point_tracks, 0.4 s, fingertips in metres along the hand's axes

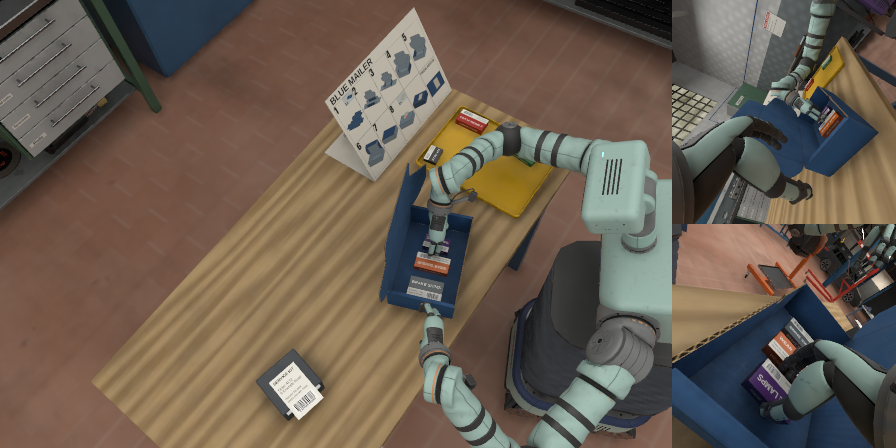R 275 53 1541, 11 42 90, -29 88 -38, 43, tips 12 8 105, 17 66 105, 3 62 103. L 198 230 1273, -17 10 98, -10 99 -12, 60, tips 13 -3 105, 18 -76 105, 3 -76 105. Base. Camera 1423, -10 -48 -87
0: (439.1, 223.8, 1.433)
1: (439.1, 232.2, 1.553)
2: (434.1, 252.9, 1.529)
3 thumb: (0.012, 0.008, 0.105)
4 index: (0.017, 0.066, 0.105)
5 middle: (0.003, 0.062, 0.103)
10: (442.2, 330.3, 1.155)
11: (421.8, 343.7, 1.268)
12: (424.7, 307.7, 1.277)
13 thumb: (0.013, -0.003, 0.105)
14 index: (0.018, -0.076, 0.105)
15 middle: (0.003, -0.076, 0.105)
base: (0.000, 0.000, 0.000)

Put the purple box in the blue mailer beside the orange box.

0: (438.6, 222.9, 1.423)
1: (439.6, 229.5, 1.544)
2: (434.1, 252.4, 1.520)
3 thumb: (0.012, 0.009, 0.104)
5 middle: (0.002, 0.074, 0.106)
10: (441.2, 330.4, 1.156)
11: (421.0, 343.9, 1.269)
12: (423.9, 307.7, 1.278)
13 thumb: (0.012, -0.004, 0.105)
